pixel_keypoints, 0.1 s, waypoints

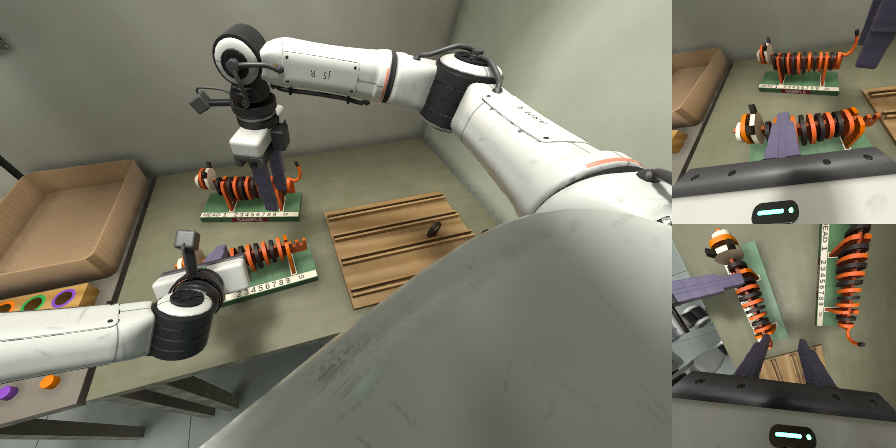R -129 -63 542, 0 64 76, 17 -75 64, 54. L -244 60 538, -25 -22 94, 95 -22 20, 0. Base. Head -38 49. Camera 587, 0 -65 -76

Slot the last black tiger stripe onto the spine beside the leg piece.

R482392576478476568492445558 L374577508391542507382545507 B500500500 E503500
